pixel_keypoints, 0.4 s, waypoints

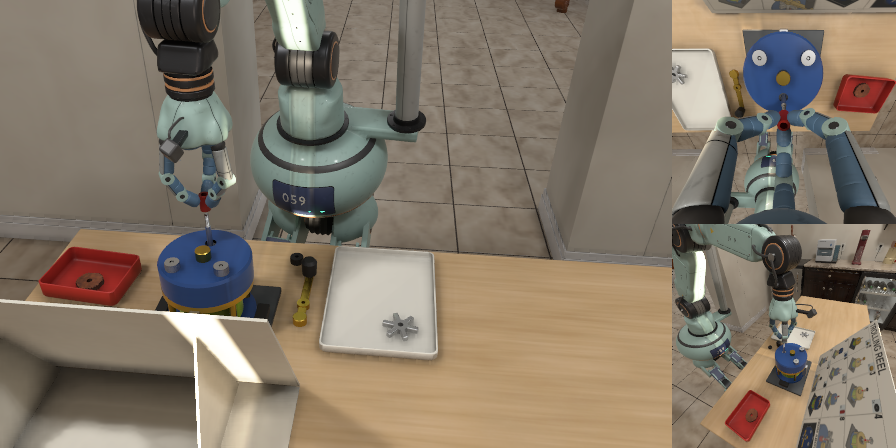R -181 -40 851, -1 82 57, -81 -35 48, 10, tips 0 -14 146, 12 6 146, -10 6 146. Base. Camera 661, 0 -82 -57

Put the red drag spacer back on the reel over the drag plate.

R363382533377498534367491528t500508496i490495494m508494495
